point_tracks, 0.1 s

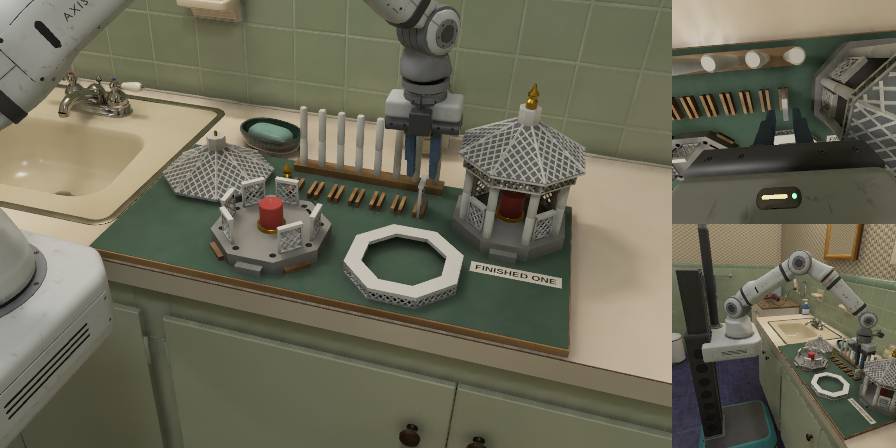R 136 -88 1055, 3 83 55, 96 13 -25, 23. Base. Camera 1413, 2 -83 -56
0: (424.1, 96.1, 0.989)
1: (407.4, 166.0, 1.061)
2: (434.7, 168.9, 1.050)
base: (0.000, 0.000, 0.000)

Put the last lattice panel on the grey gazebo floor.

0: (423.6, 97.1, 0.991)
1: (407.1, 166.9, 1.063)
2: (434.4, 169.8, 1.051)
